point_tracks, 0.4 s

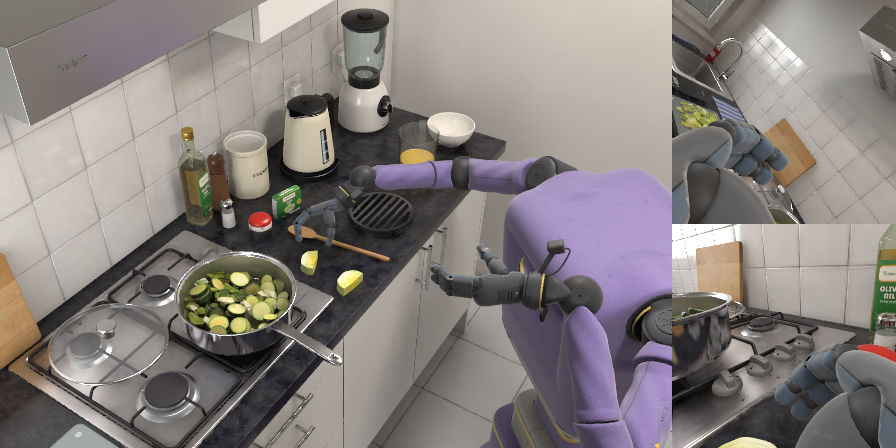R -56 37 1883, -17 98 -9, -98 -17 8, 62, tips 17 2 106, 26 79 107, 7 79 107. L 216 66 1264, -56 -45 70, 82 -41 39, 83, tips 17 11 104, 26 -92 107, 7 -92 107. Camera 2173, -1 -78 -62
0: (321.4, 191.9, 1.894)
1: (328.9, 240.3, 1.880)
2: (297.5, 234.8, 1.886)
3: (0.017, 0.002, 0.106)
4: (0.026, 0.079, 0.107)
5: (0.007, 0.079, 0.107)
10: (510.7, 297.6, 1.180)
11: (482.3, 248.6, 1.284)
12: (437.3, 274.2, 1.243)
13: (0.017, 0.011, 0.104)
14: (0.026, -0.092, 0.107)
15: (0.007, -0.092, 0.107)

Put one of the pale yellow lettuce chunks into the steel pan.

0: (315.0, 207.7, 1.895)
1: (320.9, 255.9, 1.882)
2: (292.5, 250.9, 1.888)
3: (0.017, 0.007, 0.106)
4: (0.026, 0.075, 0.107)
5: (0.007, 0.076, 0.107)
10: (511.1, 297.5, 1.180)
11: (482.7, 248.5, 1.284)
12: (437.8, 274.1, 1.243)
